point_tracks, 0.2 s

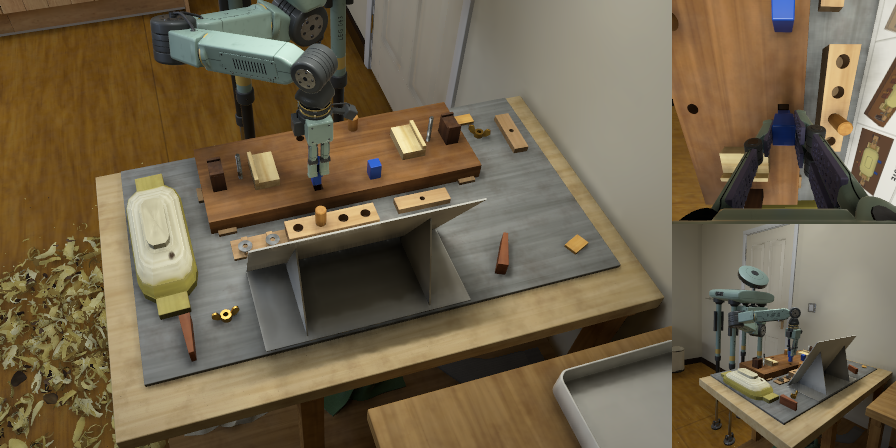R -42 -130 1385, -1 63 77, 28 75 -61, 25. Base. Camera 1120, 1 -63 -78
0: (314.3, 119.2, 1.292)
1: (312.3, 154.6, 1.399)
2: (317.9, 169.2, 1.371)
base: (0.000, 0.000, 0.000)

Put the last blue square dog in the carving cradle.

0: (313.9, 120.7, 1.295)
1: (312.5, 157.2, 1.399)
2: (317.0, 169.0, 1.377)
